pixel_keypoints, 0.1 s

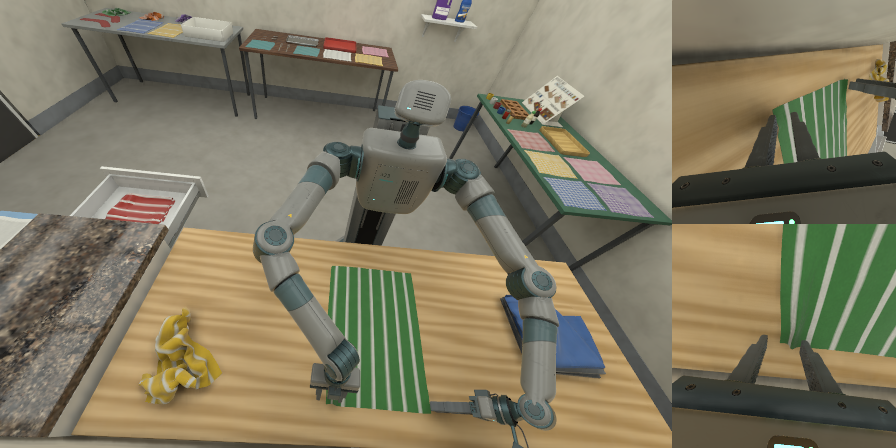R -20 523 753, -12 77 62, 99 13 3, 55. L 314 570 770, -78 34 53, -62 -54 -57, 24. Base. Camera 1752, 11 -63 -77

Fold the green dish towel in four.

R497732498 L642774501598770501604772501 B500500500
